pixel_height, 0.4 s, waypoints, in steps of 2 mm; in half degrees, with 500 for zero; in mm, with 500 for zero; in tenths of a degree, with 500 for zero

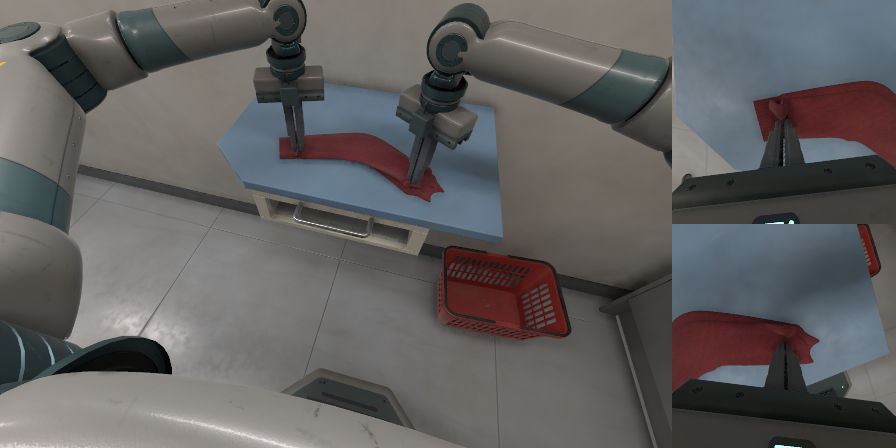R 168 430 440, -1 100 0, 64 0 -77, 2. L -89 429 541, 0 100 -1, 100 0 7, 4. Base. Camera 1250, 0 81 59, 100 0 0

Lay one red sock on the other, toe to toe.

R414175408500500500498 L297145408500500500496 B499500500
